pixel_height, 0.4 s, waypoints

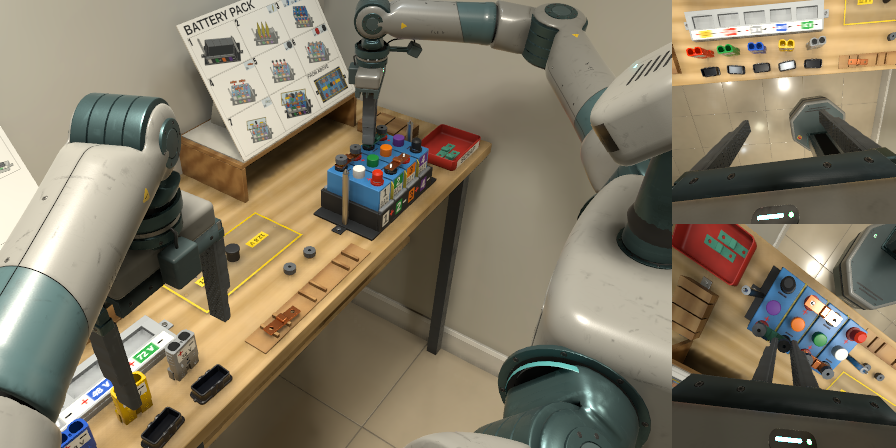R 75 669 1165, 1 100 0, -18 0 -98, 23. L -169 511 431, 0 100 0, 53 0 85, 128. Base. Camera 803, 0 62 79, 100 0 0

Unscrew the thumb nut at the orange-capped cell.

R368133135499382501477 L176348292 B500500500
